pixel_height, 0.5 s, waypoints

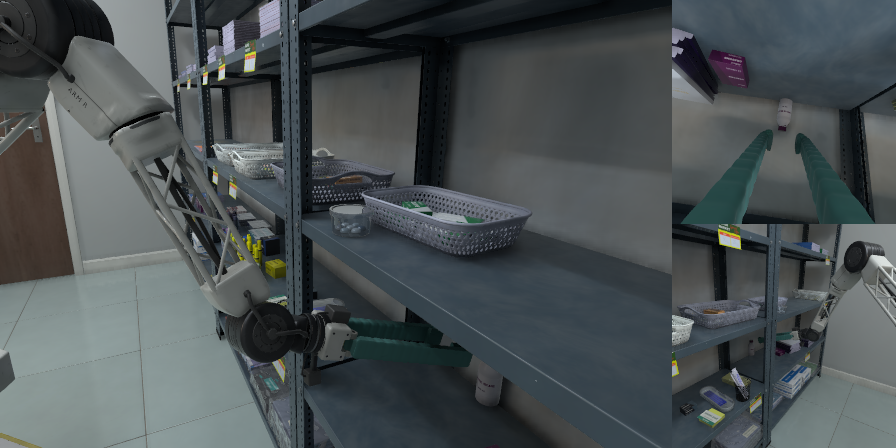R 231 468 742, 85 32 42, -45 2 89, 58. Camera 644, 0 27 96, 100 -1 0

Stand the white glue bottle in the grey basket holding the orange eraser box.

R469353147509490489500
